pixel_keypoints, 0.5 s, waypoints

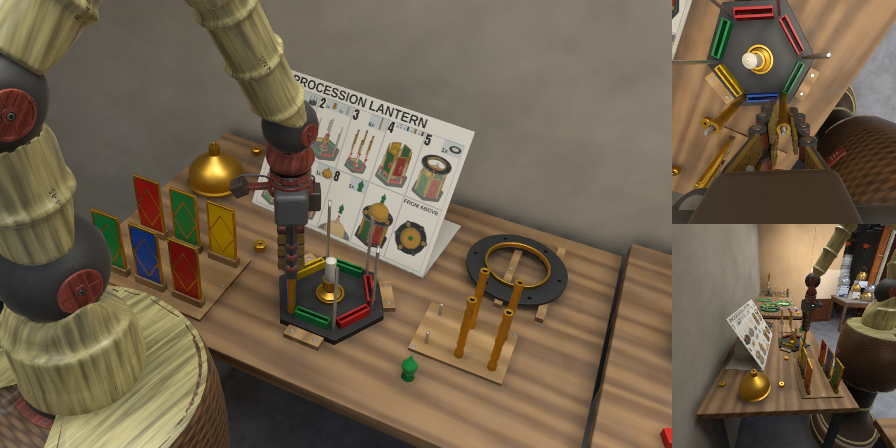R -76 69 1137, -4 77 64, 8 64 -76, 13. Base. Camera 929, 4 -76 -65

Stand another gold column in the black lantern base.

R453482503454548509454579496 B500500500
